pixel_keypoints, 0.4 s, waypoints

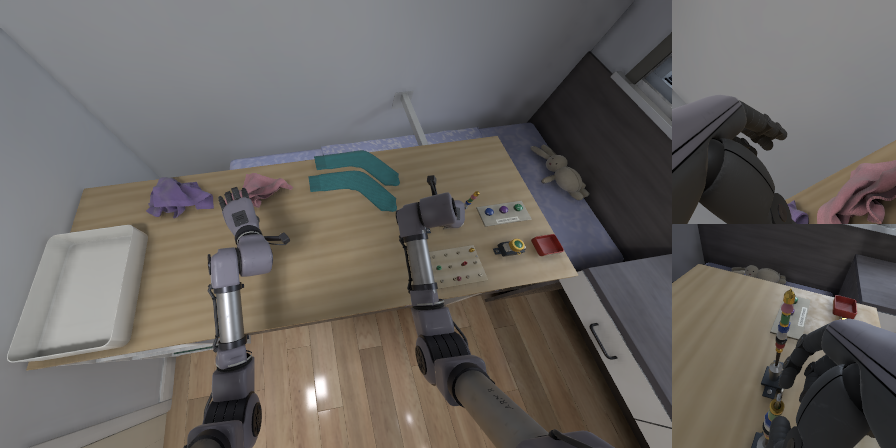R 315 -43 788, -13 3 99, 99 -2 13, 14, tips 15 26 108, 23 66 110, 5 44 74, -11 40 66, -27 38 59. L -262 -41 745, -30 -9 95, 31 93 18, 96, tips 15 12 123, 26 -105 124, 5 -106 125, -16 -106 122, -40 -102 103. Base. Camera 1673, 0 -43 -90

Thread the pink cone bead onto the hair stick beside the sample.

R643514508611521501617517504t500500500i500499500r500500500l500500500 L410480500 B500500500
